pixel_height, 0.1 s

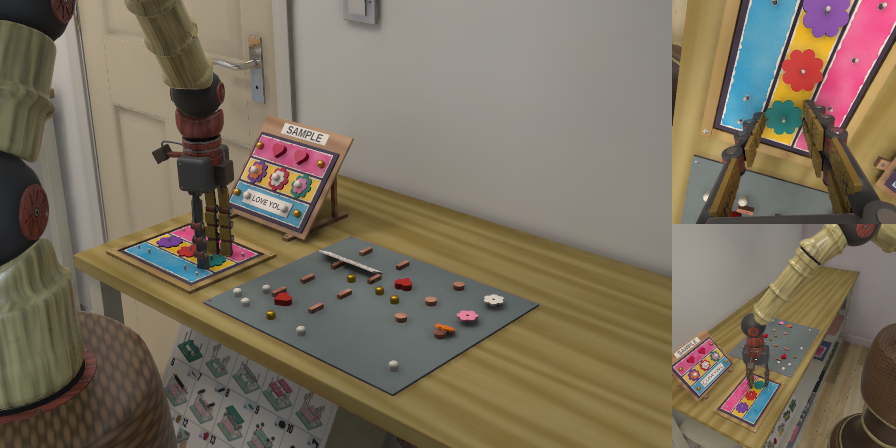R -232 693 1534, 0 100 0, 37 0 93, 46. Base. Camera 716, -1 39 92, 100 3 0

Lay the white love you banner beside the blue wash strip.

R210248027500500500500 B500500500
